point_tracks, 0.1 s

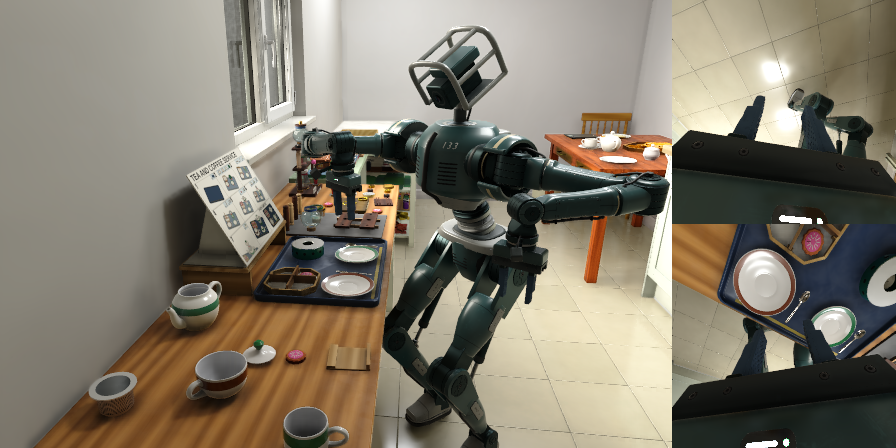R 26 -31 1452, 5 94 35, -60 -25 76, 49. L 419 164 1159, 2 95 33, -78 -19 60, 49. Base. Camera 1411, -2 -95 -33
0: (342.0, 172.4, 1.411)
1: (351.2, 215.2, 1.426)
2: (336.8, 209.6, 1.479)
10: (519.8, 245.6, 1.120)
11: (500.0, 289.3, 1.180)
12: (529.4, 297.6, 1.139)
base: (0.000, 0.000, 0.000)

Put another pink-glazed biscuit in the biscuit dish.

0: (341.9, 172.5, 1.411)
1: (351.1, 215.2, 1.426)
2: (336.7, 209.7, 1.479)
10: (519.8, 245.6, 1.120)
11: (500.0, 289.3, 1.180)
12: (529.4, 297.6, 1.138)
base: (0.000, -0.002, -0.008)
